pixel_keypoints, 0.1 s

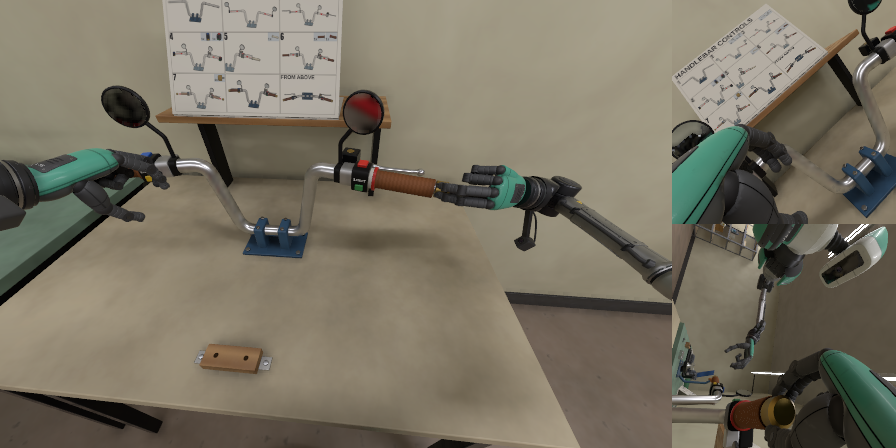R 210 -66 477, -88 -23 41, -45 17 -87, 27, tips 15 24 124, 25 66 125, 7 66 125, -10 42 56, -22 41 51. L -328 -45 427, 19 37 91, -34 89 -29, 51, tips 15 -14 125, 24 -79 126, 6 -80 125, -10 -40 66, -21 -40 60. Base. Head 3 34. Camera 525, -1 -75 -66

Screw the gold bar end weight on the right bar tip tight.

R680459496606450485607444510t503532488i498486496m498486493r500501499l500501499 L230396496300485499322437496t500500500i500500500m500499500r500500500l500500500 B500500500
